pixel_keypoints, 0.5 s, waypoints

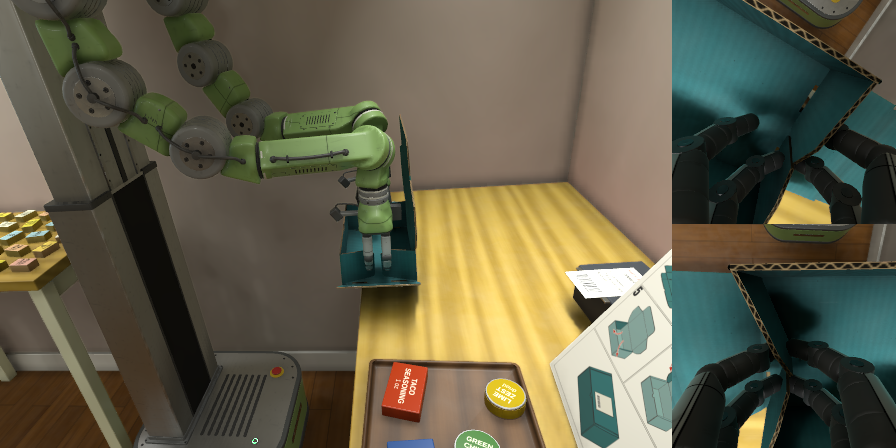R 90 84 898, 10 89 44, 6 -45 89, 0, tips 19 -6 144, 18 9 145, -18 7 145, -18 -8 145. L 104 -15 1090, 12 89 45, -39 -37 84, 44, tips 18 30 146, 18 -30 146, -18 -6 144, -18 9 145. Base. Camera 521, -10 -89 -44

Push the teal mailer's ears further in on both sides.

R538490506540568507540560507t502506498i500491498m500488494r500513494 L535428503532485506545500500t500500500i500500500m500512495r500487494
